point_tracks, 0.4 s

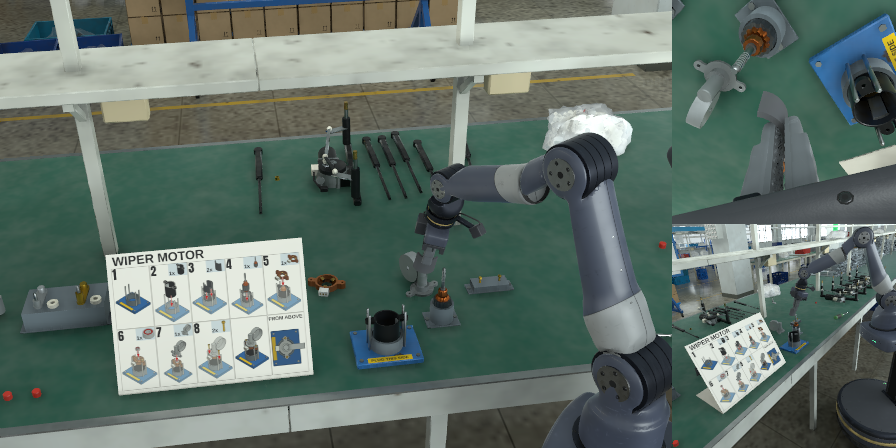R 203 74 1763, -14 70 70, -19 68 -71, 5. Base. Camera 1200, -2 -85 -53
0: (438.9, 218.3, 1.679)
1: (427.2, 252.1, 1.772)
2: (425.9, 260.2, 1.754)
base: (0.000, 0.000, 0.000)

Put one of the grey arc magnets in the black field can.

0: (404.7, 235.2, 1.652)
1: (398.2, 276.2, 1.731)
2: (399.2, 282.3, 1.714)
